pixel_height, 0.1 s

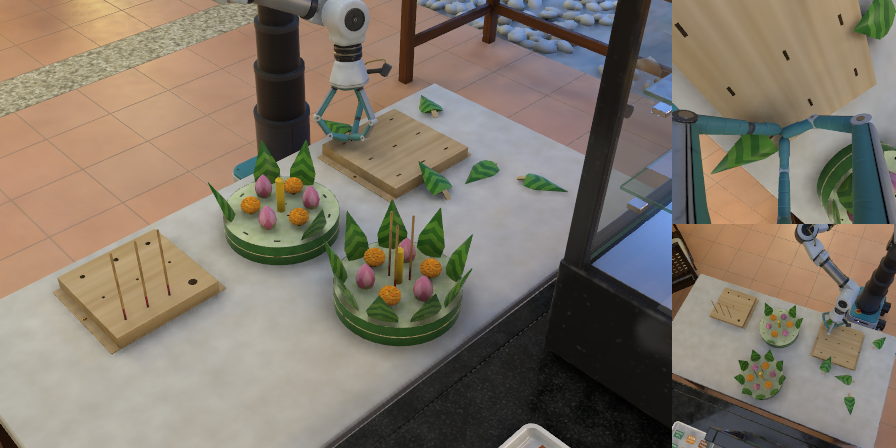R 27 1023 1565, 4 98 -21, -33 -18 -93, 5, tips 0 -11 167, 3 2 166, -11 7 167. Base. Camera 1056, -1 62 78, 100 1 0

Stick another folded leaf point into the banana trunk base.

R353155011500499499497t500501500i501500501m503497498 B500500500
